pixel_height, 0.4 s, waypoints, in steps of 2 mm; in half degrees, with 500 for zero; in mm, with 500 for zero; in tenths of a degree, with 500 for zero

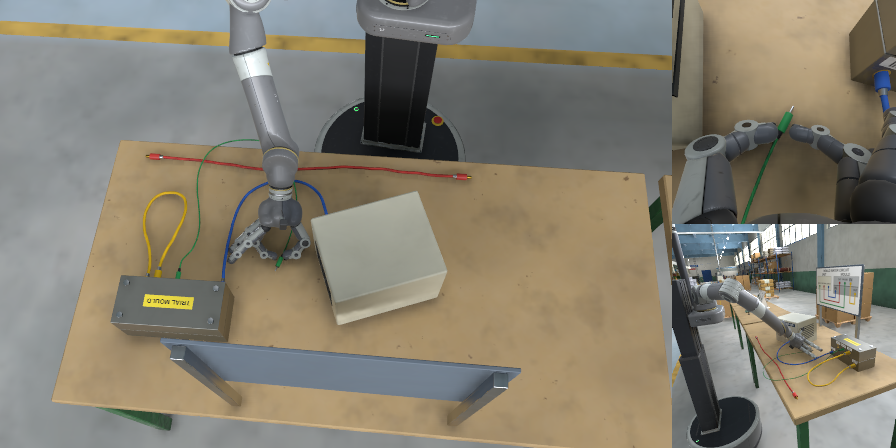R -196 1548 587, -7 73 -68, -99 -14 -5, 13, tips 0 -20 158, 30 124 157, 0 17 160, -30 124 157. Base. Camera 2408, -3 91 40, 100 3 0

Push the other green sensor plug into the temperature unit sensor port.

R279257430500500500487t500506500i500500500m500492500r500500500 B500500500
